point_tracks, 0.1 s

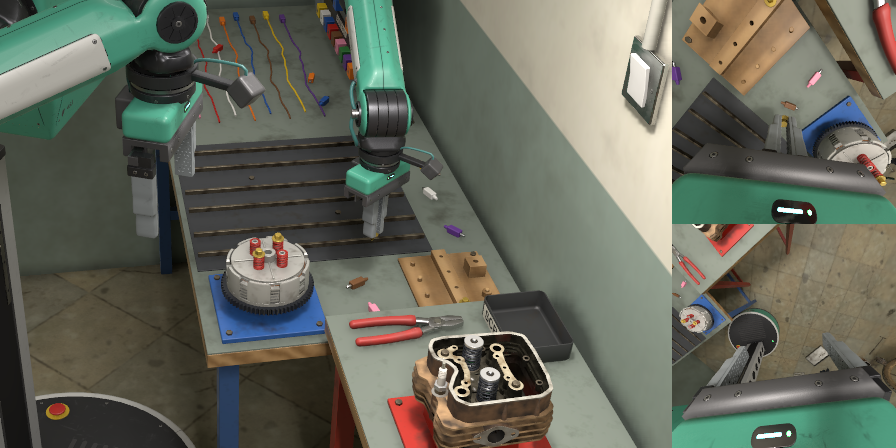R -176 -32 1162, -6 82 56, -20 54 -82, 110. L 61 5 1822, -6 83 55, -64 39 -66, 9. Base. Camera 1138, 5 -83 -56
0: (162.1, 89.4, 1.094)
1: (185.0, 161.3, 1.215)
2: (144.5, 226.8, 1.109)
10: (378.3, 162.5, 1.756)
11: (367.0, 229.5, 1.813)
12: (377.9, 222.6, 1.831)
base: (0.000, 0.000, 0.000)

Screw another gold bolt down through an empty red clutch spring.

0: (162.0, 89.5, 1.094)
1: (185.0, 161.6, 1.215)
2: (144.5, 226.9, 1.109)
10: (367.4, 160.7, 1.744)
11: (358.9, 227.5, 1.803)
12: (365.1, 221.8, 1.817)
